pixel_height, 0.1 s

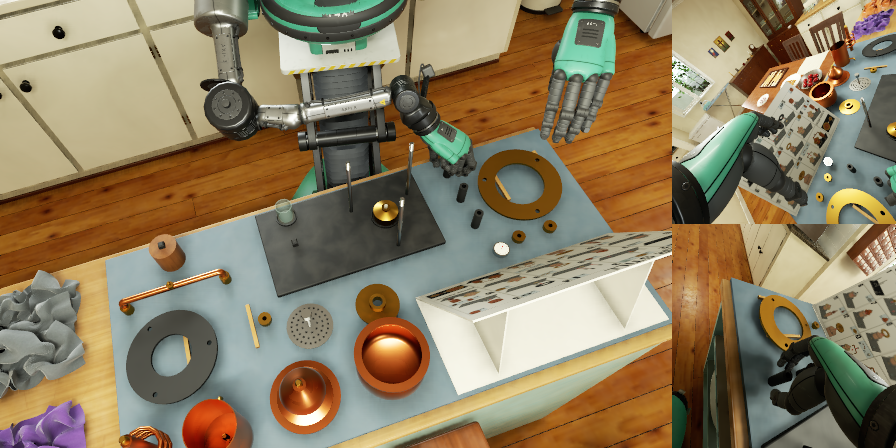R 188 883 671, 1 100 0, 93 -1 -37, 36, tips 15 22 124, 24 72 125, 6 73 126, -10 40 66, -21 39 60. L 294 585 547, -4 99 -13, 30 14 94, 96, tips 15 12 123, 21 -106 124, 4 -106 125, -13 -107 122, -28 -104 102. Base. Camera 929, -6 85 52, 100 7 0

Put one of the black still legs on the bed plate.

R447165046500500500494t500505500i500495500m500494500r500500500l500500500 L551107344
